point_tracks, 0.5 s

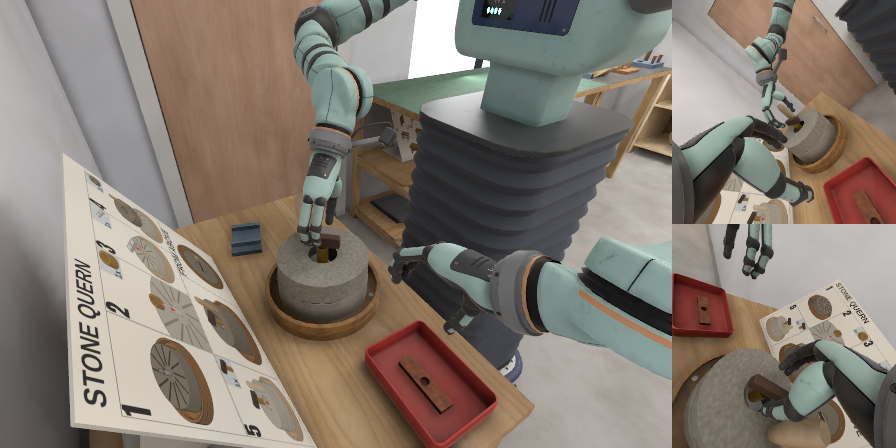R -20 7 536, -1 81 58, -41 53 -74, 46, tips 10 11 104, 18 69 105, 5 71 106. L 102 84 391, -23 61 76, 61 70 -38, 64, tips 13 -1 105, 18 -77 106, 3 -78 106. Base. Camera 1262, 1 -81 -58
0: (320.7, 156.1, 0.466)
1: (330.7, 216.6, 0.560)
2: (312.1, 239.6, 0.511)
3: (0.010, 0.011, 0.104)
4: (0.018, 0.069, 0.105)
5: (0.005, 0.071, 0.106)
10: (484.5, 235.6, 0.300)
11: (452.4, 327.3, 0.375)
12: (400.3, 269.7, 0.406)
13: (0.013, -0.001, 0.105)
14: (0.018, -0.077, 0.106)
15: (0.003, -0.078, 0.106)
base: (0.000, 0.000, 0.000)

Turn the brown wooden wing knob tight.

0: (321.4, 93.6, 0.455)
1: (329.6, 169.7, 0.545)
2: (308.2, 186.1, 0.490)
3: (0.013, 0.008, 0.104)
4: (0.018, 0.071, 0.105)
5: (0.004, 0.071, 0.105)
10: (485.0, 236.2, 0.299)
11: (452.8, 327.9, 0.374)
12: (400.5, 270.1, 0.406)
14: (0.018, -0.078, 0.106)
15: (0.004, -0.077, 0.106)
